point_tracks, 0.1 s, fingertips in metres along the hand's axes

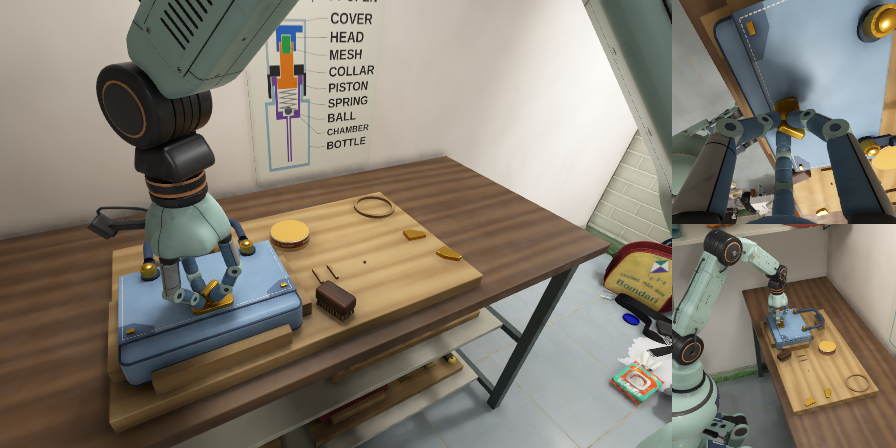R -178 92 468, -4 83 55, 34 -51 79, 10, tips 0 -12 146, 11 6 146, -13 7 147. Base. Camera 462, 4 -83 -56
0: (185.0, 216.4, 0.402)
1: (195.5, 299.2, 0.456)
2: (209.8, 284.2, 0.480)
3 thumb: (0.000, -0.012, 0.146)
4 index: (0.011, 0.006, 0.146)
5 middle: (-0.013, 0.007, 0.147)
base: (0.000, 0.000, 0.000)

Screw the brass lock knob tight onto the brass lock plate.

0: (182.5, 214.3, 0.405)
1: (193.5, 292.5, 0.465)
2: (207.7, 285.8, 0.477)
3 thumb: (0.000, -0.011, 0.145)
4 index: (0.005, 0.005, 0.143)
5 middle: (-0.005, 0.005, 0.143)
